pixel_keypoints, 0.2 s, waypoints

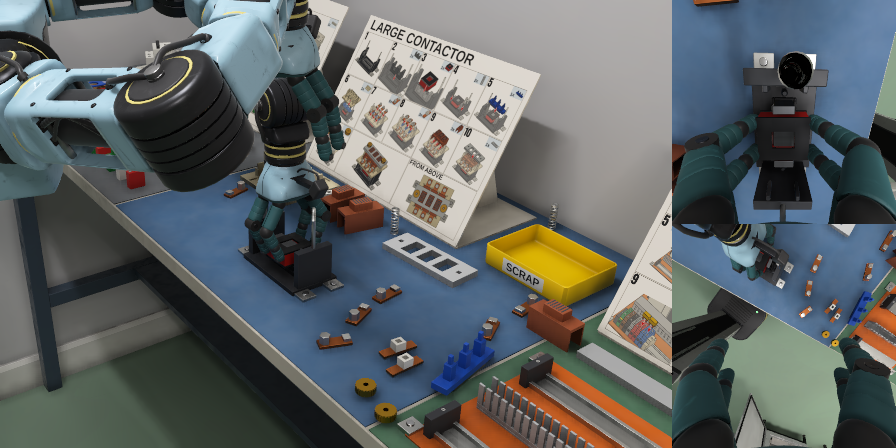R -65 -107 1038, -3 88 47, 92 21 -33, 112, tips 19 -66 131, 19 66 131, -19 66 131, -19 -66 131. L -70 30 1306, 1 91 41, -79 26 -55, 46, tips 19 30 130, 19 -32 131, -19 -31 131, -19 30 131. Base. Camera 681, 3 -88 -47

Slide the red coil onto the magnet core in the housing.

R445218500t500500500i500500500m500500500r500500500 L448416500432538499471520501t500503500i500497500m500497500r500503500
